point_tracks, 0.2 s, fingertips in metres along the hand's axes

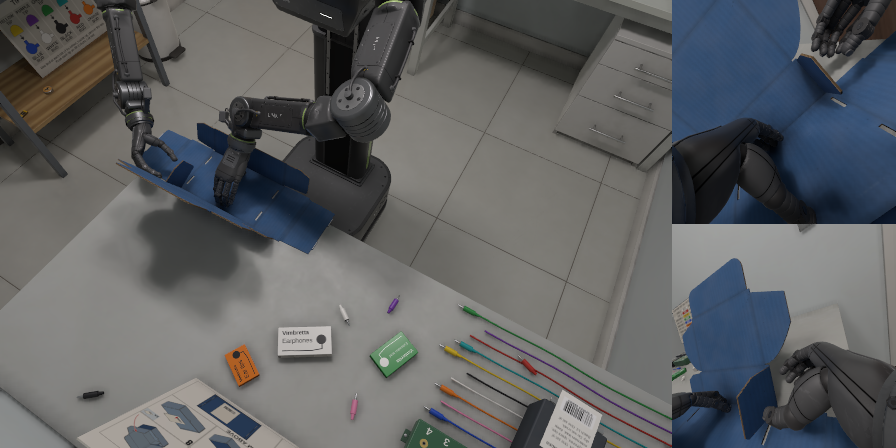R -413 -141 1085, 76 63 17, -50 74 -45, 43, tips 13 12 104, 18 69 105, 3 66 105, -11 67 102, -23 68 92. L -261 -94 1118, -4 53 85, 50 -73 47, 81, tips 13 11 102, 17 -89 104, 3 -90 105, -11 -90 102, -24 -87 86. Base. Camera 1740, 3 -50 -86
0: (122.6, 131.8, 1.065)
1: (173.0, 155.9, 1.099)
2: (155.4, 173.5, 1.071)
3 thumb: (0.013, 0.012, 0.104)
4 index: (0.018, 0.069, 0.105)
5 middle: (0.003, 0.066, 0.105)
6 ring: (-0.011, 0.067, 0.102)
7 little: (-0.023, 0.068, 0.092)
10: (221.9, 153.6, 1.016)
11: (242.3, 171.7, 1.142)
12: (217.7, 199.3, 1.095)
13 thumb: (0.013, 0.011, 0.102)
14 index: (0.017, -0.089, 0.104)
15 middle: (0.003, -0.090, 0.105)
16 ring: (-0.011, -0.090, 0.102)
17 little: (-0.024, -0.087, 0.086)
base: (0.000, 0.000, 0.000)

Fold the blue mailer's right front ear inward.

0: (118.6, 114.0, 1.095)
1: (166.6, 140.4, 1.130)
2: (148.0, 156.2, 1.099)
4 index: (0.018, 0.068, 0.105)
5 middle: (0.003, 0.067, 0.105)
6 ring: (-0.011, 0.068, 0.102)
7 little: (-0.023, 0.070, 0.092)
10: (222.4, 158.5, 1.026)
11: (242.4, 175.7, 1.151)
12: (220.3, 201.6, 1.109)
13 thumb: (0.015, 0.006, 0.103)
14 index: (0.017, -0.090, 0.104)
15 middle: (0.004, -0.087, 0.108)
17 little: (-0.024, -0.089, 0.086)
